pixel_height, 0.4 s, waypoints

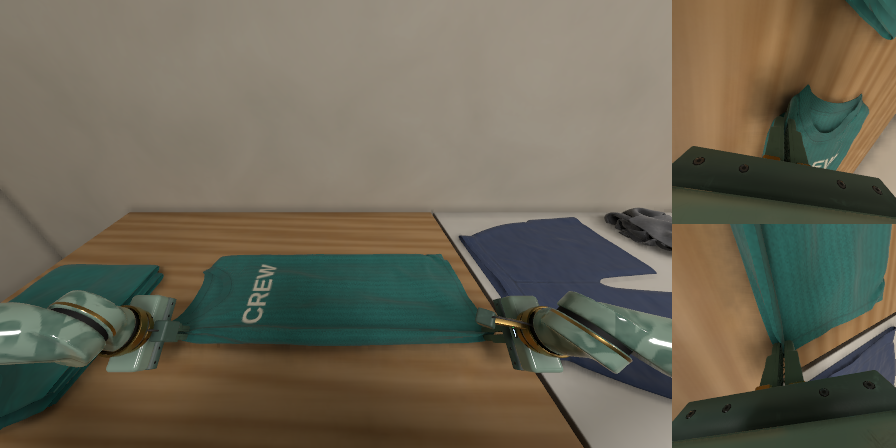R 317 452 263, 0 88 48, 0 -48 88, 4. L -319 450 263, 1 88 48, -1 -48 88, 4. Base. Head 0 34. Camera 476, 0 56 83, 100 0 0

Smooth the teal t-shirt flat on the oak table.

R491334024500500500501 L178333025500500500496
